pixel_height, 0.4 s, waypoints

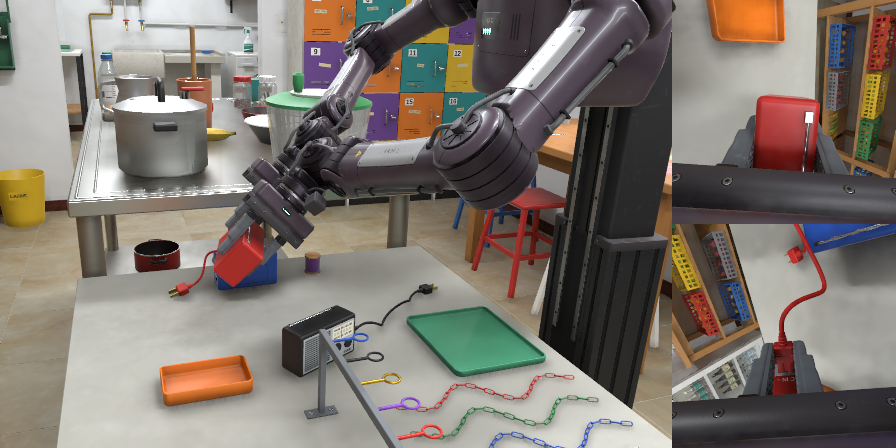R -163 360 1030, -66 69 -29, 70 71 12, 18. L -146 371 915, -66 69 -30, -70 -71 -11, 45. Base. Camera 515, 1 32 95, 100 -3 0

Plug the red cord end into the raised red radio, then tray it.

R237228155500500500482 L237256145500500500490 B500500500
